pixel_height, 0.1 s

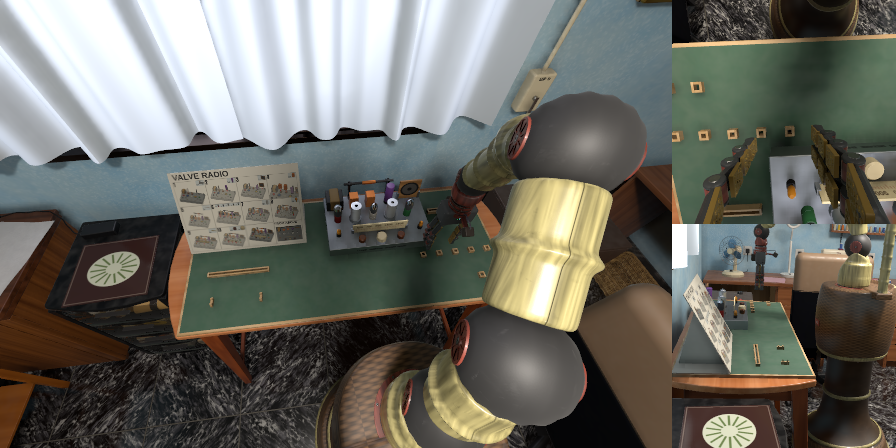R 332 798 500, -1 100 1, -99 -1 -12, 67. Base. Camera 959, 0 82 58, 100 0 0

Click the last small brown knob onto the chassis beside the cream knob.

R452244169499500499540 B500500500
